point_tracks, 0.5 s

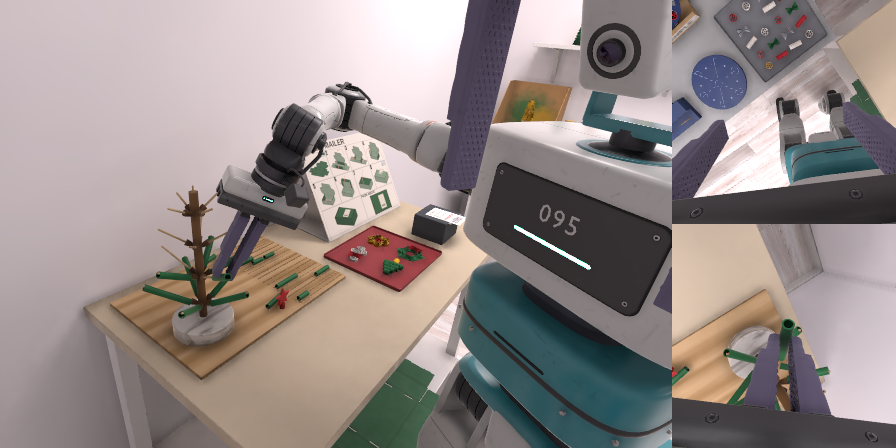R -183 75 657, -50 81 31, -82 -32 -48, 11. L 114 -7 215, -8 90 43, -42 -42 80, 128. Base. Camera 581, 8 -90 -43
0: (255.8, 208.5, 0.620)
1: (233.0, 270.8, 0.664)
2: (215.0, 265.9, 0.649)
10: (636.6, -57.1, 0.163)
11: (455.8, 167.8, 0.274)
12: (706.7, 286.6, 0.155)
base: (0.000, 0.000, 0.000)

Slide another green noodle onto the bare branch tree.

0: (254.0, 209.5, 0.628)
1: (228.4, 270.1, 0.670)
2: (216.9, 266.9, 0.660)
10: (637.7, -57.1, 0.163)
11: (456.1, 168.0, 0.274)
12: (707.7, 287.4, 0.155)
